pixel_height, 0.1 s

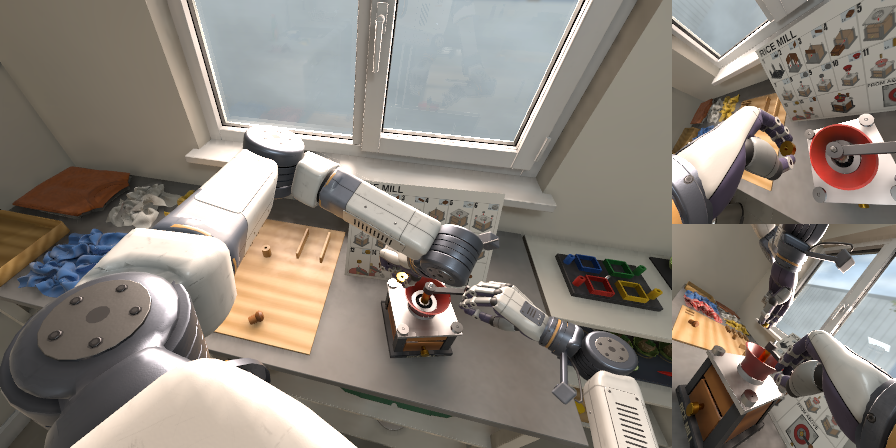R 290 570 330, -52 70 49, -52 -72 47, 2, tips 15 38 124, 21 55 126, 4 55 126, -12 56 122, -27 58 109. L 146 523 378, 0 100 0, 36 0 -93, 17, tips 14 -30 124, 24 -63 126, 6 -61 125, -10 -42 56, -22 -42 51. Base. Camera 753, 0 69 72, 100 0 0

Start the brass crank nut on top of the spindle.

R467307183500500500501t500500500i500500500m500500500r500501500l500500500 L427272249500507499485t502484495i498510497m501506498r500499500l500500500 B500500500
